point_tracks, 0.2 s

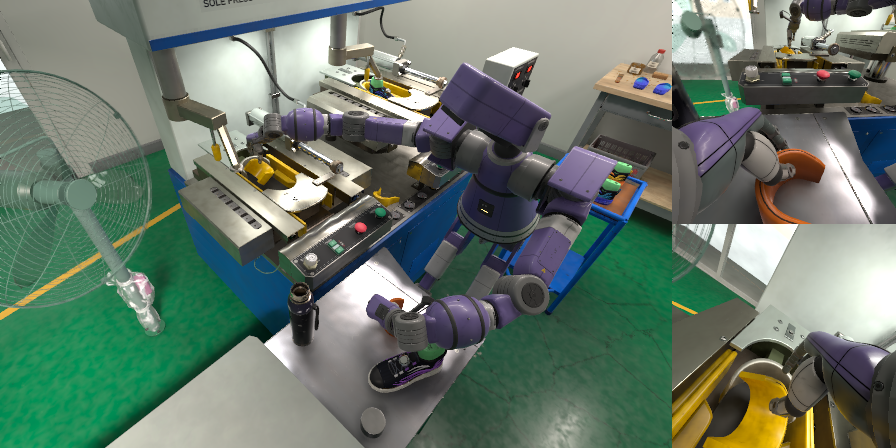R -326 -272 1388, -12 67 73, -67 -60 43, 27, tips 15 18 125, 15 76 125, 6 44 74, -10 40 66. L 150 242 989, 30 29 91, 82 41 -40, 12, tips 16 -32 124, 20 -60 125, 4 -58 125, -12 -54 121. Camera 887, 3 -73 -68
0: (253.1, 130.3, 1.300)
1: (258.0, 159.0, 1.378)
2: (251.3, 153.0, 1.398)
3: (0.015, 0.018, 0.125)
4: (0.015, 0.076, 0.125)
5: (0.006, 0.044, 0.074)
6: (-0.010, 0.040, 0.066)
10: (379.2, 303.6, 0.880)
11: (391.8, 309.5, 0.983)
12: (382.1, 303.9, 0.996)
13: (0.016, -0.032, 0.124)
14: (0.020, -0.060, 0.125)
15: (0.004, -0.058, 0.125)
16: (-0.012, -0.054, 0.121)

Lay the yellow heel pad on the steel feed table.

0: (251.8, 134.0, 1.317)
1: (257.8, 162.5, 1.392)
2: (251.3, 156.9, 1.414)
6: (-0.010, 0.041, 0.066)
10: (379.2, 303.4, 0.880)
11: (394.6, 310.9, 0.979)
12: (379.5, 302.2, 0.999)
13: (0.015, -0.025, 0.124)
14: (0.020, -0.067, 0.125)
15: (0.004, -0.067, 0.125)
16: (-0.012, -0.067, 0.121)
